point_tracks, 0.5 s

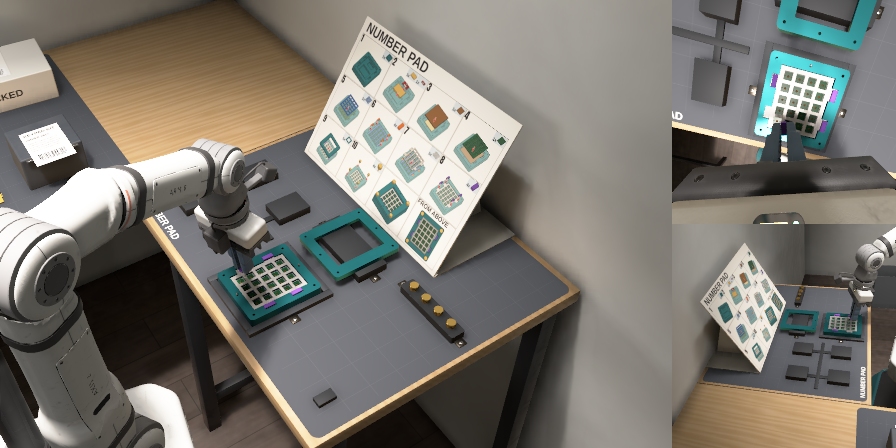R -152 63 1262, 9 65 76, 80 41 -44, 7. Camera 985, 0 -73 -69
0: (228.0, 213.7, 1.172)
1: (236.1, 258.2, 1.268)
2: (248.3, 265.3, 1.257)

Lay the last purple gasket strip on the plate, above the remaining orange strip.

0: (218.9, 212.4, 1.208)
1: (235.8, 254.9, 1.305)
2: (241.5, 262.0, 1.293)
